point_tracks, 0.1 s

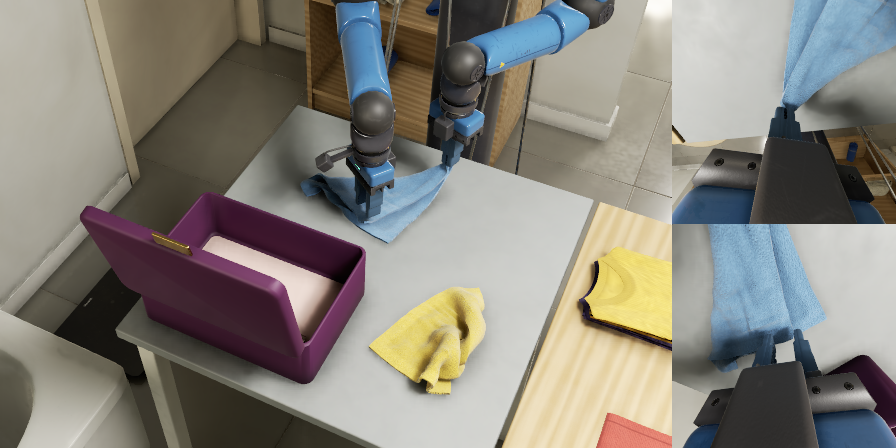R 61 -39 1622, -1 68 74, 47 65 -59, 28. L 223 -129 1658, 0 68 74, -71 -52 48, 2. Base. Camera 1225, 0 -67 -74
0: (369.5, 156.2, 1.534)
1: (360.9, 194.5, 1.637)
2: (373.4, 210.8, 1.608)
10: (456.1, 108.2, 1.569)
11: (445.5, 153.5, 1.663)
12: (454.4, 159.0, 1.652)
base: (0.000, 0.000, 0.000)

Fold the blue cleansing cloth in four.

0: (369.8, 165.4, 1.550)
1: (361.6, 203.0, 1.653)
2: (374.0, 219.2, 1.624)
10: (456.0, 108.1, 1.569)
11: (445.2, 153.2, 1.663)
12: (454.4, 158.9, 1.652)
